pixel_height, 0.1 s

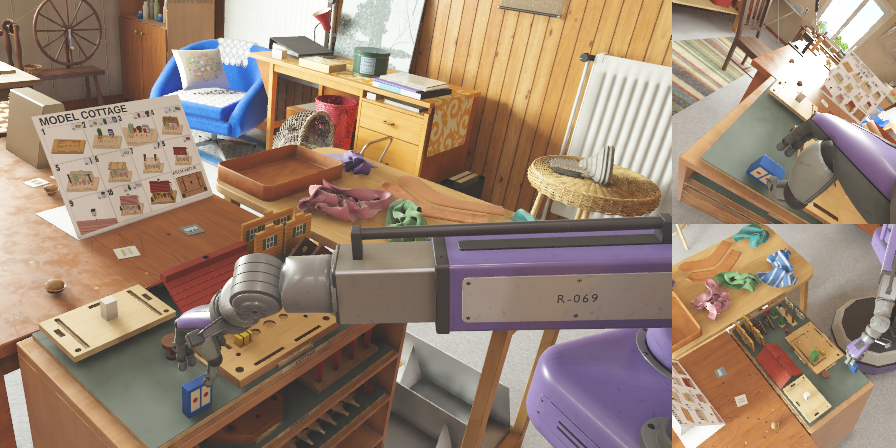R -149 599 694, 0 100 0, -73 0 68, 37, tips 14 21 122, 24 73 123, 6 74 123, -8 32 78, -18 33 70. Base. Camera 692, 5 43 90, 99 -10 0

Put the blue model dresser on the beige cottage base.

R196370089500501500496t501503500i500496500m500496500r500499500l500500500 B500500500
